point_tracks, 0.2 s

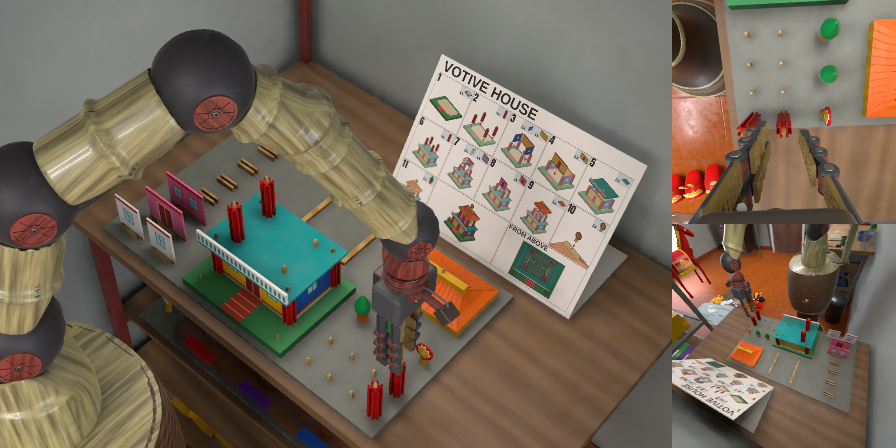R 98 192 1608, 0 66 75, 67 -55 49, 36. Base. Camera 1461, 0 -66 -75
0: (402.6, 300.2, 1.518)
1: (387.3, 359.0, 1.594)
2: (410.6, 336.8, 1.621)
base: (0.000, 0.000, 0.000)

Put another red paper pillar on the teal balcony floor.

0: (401.5, 305.9, 1.528)
1: (386.4, 364.0, 1.605)
2: (409.5, 341.9, 1.632)
